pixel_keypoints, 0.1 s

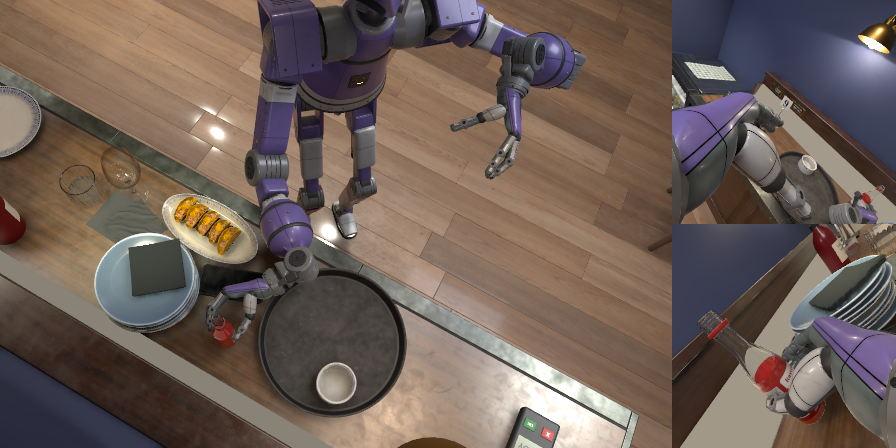R -245 233 1229, -36 92 -17, -93 -35 6, 39, tips 16 19 124, 21 73 125, 4 73 125, -13 72 122. L 277 -152 1129, -79 58 17, -52 -80 31, 96, tips 15 12 123, 21 -106 124, 4 -106 125, -13 -107 122. Camera 1333, 9 -39 -92

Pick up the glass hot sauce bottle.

R415566487407650489388640487t502531491i500484496m500492498r501494499 L686332500
